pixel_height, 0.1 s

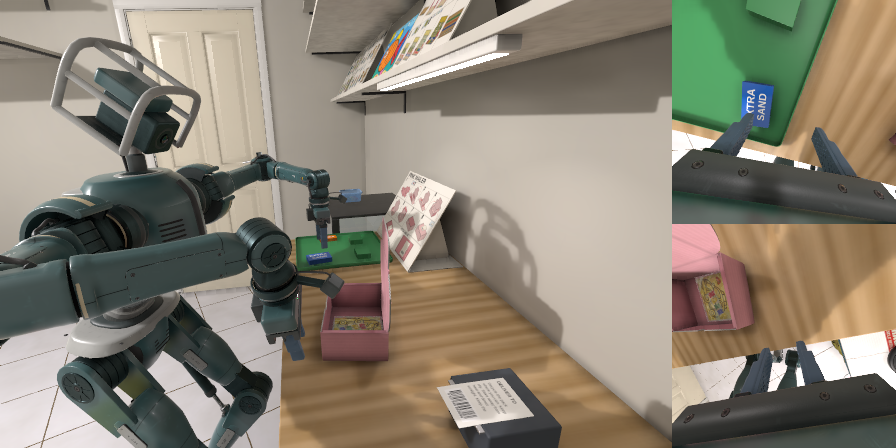R -81 358 481, 12 95 28, 5 27 -96, 35. L -67 399 1081, 0 100 0, 22 0 -98, 81. Base. Camera 500, -1 30 95, 100 5 0

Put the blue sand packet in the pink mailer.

R297341142500500500500 L317237097501496501500
